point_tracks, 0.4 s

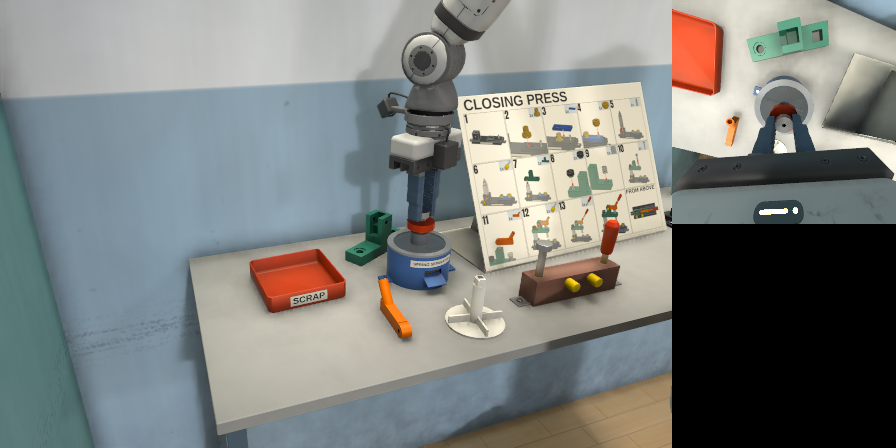R 132 -22 774, 0 91 40, 74 -27 62, 22. Camera 408, 0 -91 -40
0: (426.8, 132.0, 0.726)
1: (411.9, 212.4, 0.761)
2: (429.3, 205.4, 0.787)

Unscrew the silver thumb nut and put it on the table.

0: (426.6, 131.5, 0.726)
1: (408.7, 213.2, 0.756)
2: (432.2, 203.8, 0.792)
